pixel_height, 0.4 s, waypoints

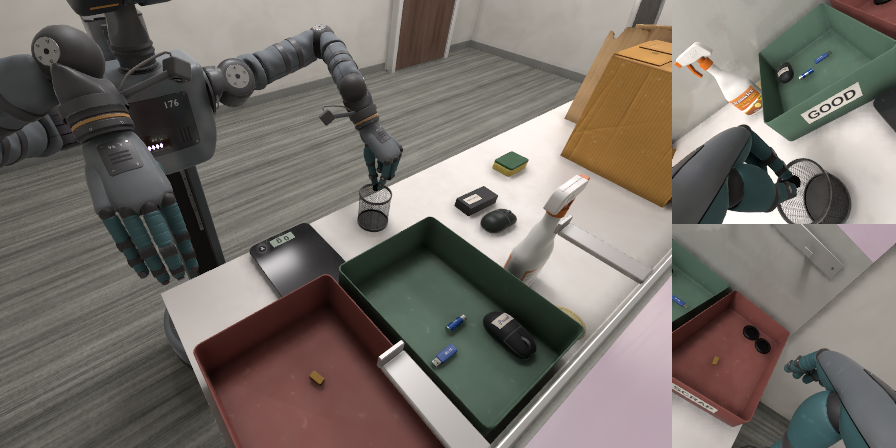R -210 324 318, 0 100 0, 59 0 -81, 96, tips 15 -12 123, 21 106 124, 4 106 125, -13 107 122, -28 104 102. L 105 504 683, 0 100 0, -72 0 69, 0, tips 14 -40 125, 16 -57 127, 6 -44 67, -10 -41 59, -21 -40 53. Camera 634, 1 68 73, 100 -1 0

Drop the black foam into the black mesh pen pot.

R170236309500500500500 L376188110500500500511t501514499i499489499m500500505r500501505l500500503
